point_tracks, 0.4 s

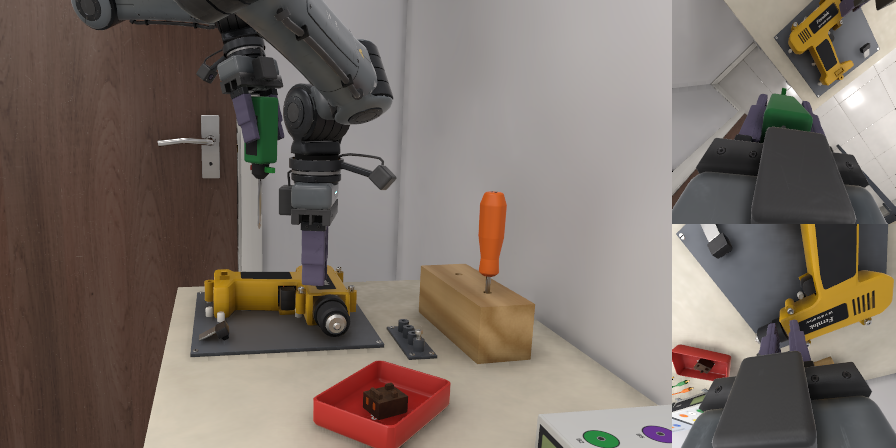R -28 65 833, -2 98 19, 10 -19 98, 18. L -119 -148 1037, 22 97 -3, -64 12 -76, 46. Base. Camera 297, 2 -98 -19
0: (315.2, 181.5, 0.810)
1: (311.7, 276.0, 0.814)
2: (315.6, 268.4, 0.851)
10: (246.3, 61.9, 1.041)
11: (247.5, 132.9, 1.012)
12: (276.7, 132.3, 1.062)
base: (0.000, 0.000, 0.000)

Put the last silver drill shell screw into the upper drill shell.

0: (358.8, 185.5, 0.782)
1: (347.0, 282.2, 0.791)
2: (364.1, 276.0, 0.820)
10: (246.1, 61.4, 1.041)
11: (249.5, 132.4, 1.016)
12: (274.6, 131.9, 1.059)
